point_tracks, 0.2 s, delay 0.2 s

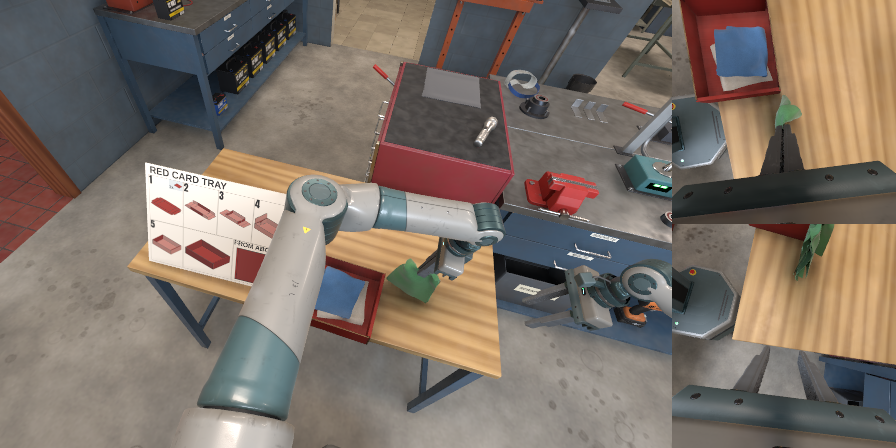R 501 227 800, -38 47 80, 25 -78 57, 52. L 235 126 835, -22 49 85, 30 -79 53, 2. Base. Camera 1650, 8 -62 -78
0: (576.5, 298.5, 0.704)
1: (531.4, 324.7, 0.780)
2: (528.4, 298.4, 0.821)
10: (445.5, 251.9, 0.733)
11: (423.0, 266.5, 0.841)
12: (421.8, 273.7, 0.829)
base: (0.000, 0.000, 0.000)

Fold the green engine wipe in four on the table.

0: (576.5, 298.6, 0.705)
1: (531.4, 324.8, 0.780)
2: (528.4, 298.5, 0.821)
10: (419.9, 222.5, 0.749)
11: (401.2, 239.1, 0.859)
12: (399.5, 246.9, 0.846)
